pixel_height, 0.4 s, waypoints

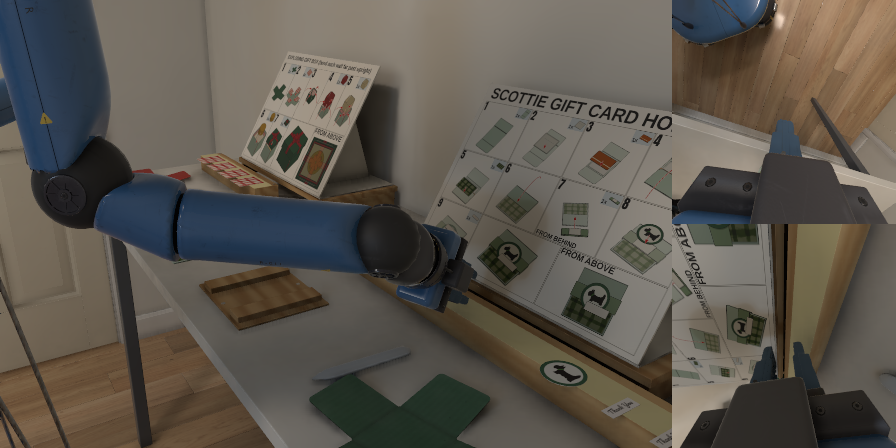R 166 371 759, 52 55 66, -35 84 -42, 26. L -555 384 1181, 0 100 0, -67 0 74, 0. Base. Camera 452, 0 35 94, 100 1 0

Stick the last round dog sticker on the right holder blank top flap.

R513342080499533499500 L059199068 B500500500
